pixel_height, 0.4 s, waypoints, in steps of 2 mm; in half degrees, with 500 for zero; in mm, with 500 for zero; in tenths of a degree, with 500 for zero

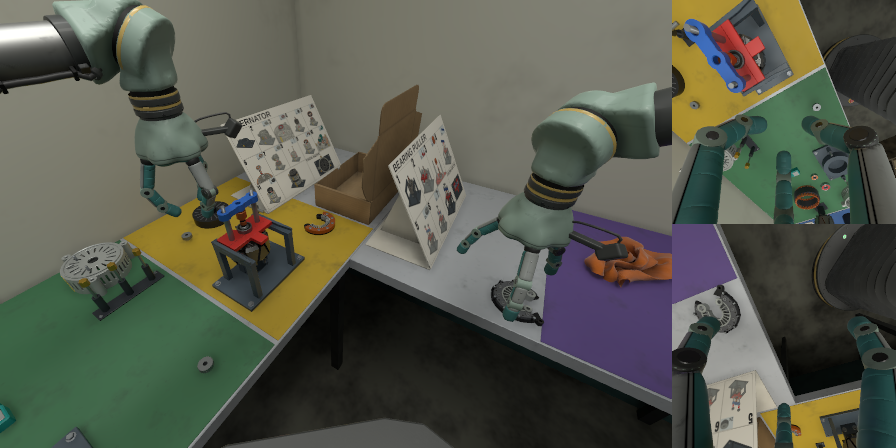R 286 365 329, 0 100 -1, -99 0 -15, 142, tips 0 -82 147, 71 41 147, -71 41 147. L -240 277 406, 0 100 -1, 84 0 -54, 44, tips 0 31 147, 26 -15 146, -25 -15 146. Base. Camera 1390, 0 62 78, 100 0 0

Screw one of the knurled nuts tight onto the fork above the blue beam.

R509274514501500500500 L190203559501500500499t500500500i500500500m500500500 B500500500
